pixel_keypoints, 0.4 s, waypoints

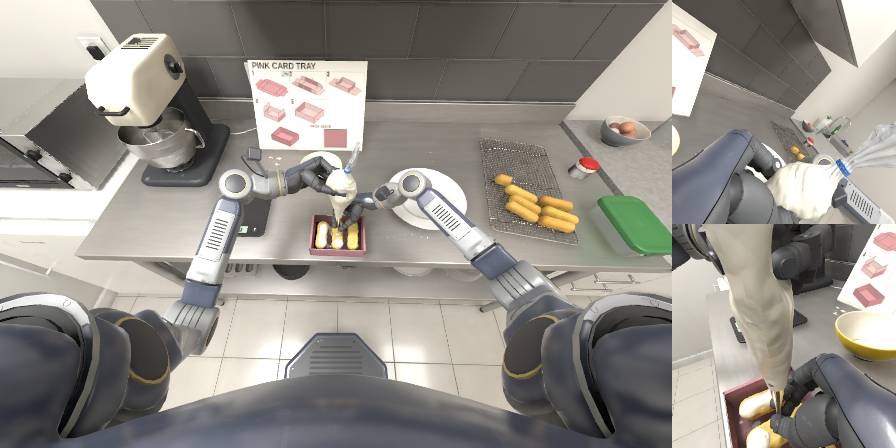R 10 5 668, -46 79 41, -71 -60 37, 2, tips 15 38 125, 24 55 125, 6 55 125, -10 40 65, -21 39 59. L 20 -93 530, 91 40 -3, -37 81 -46, 7, tips 14 -24 125, 23 -45 124, 6 -47 126, -10 -42 60, -21 -41 55. Base. Head 0 58. Camera 640, 0 -53 -85

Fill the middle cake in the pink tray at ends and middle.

R523451506504505509501500504t500500500i500500499m500500500r500500500l500500500 L461410506506446509509436503t502489498i500501499m499503498r500500500l500500500 B500500500
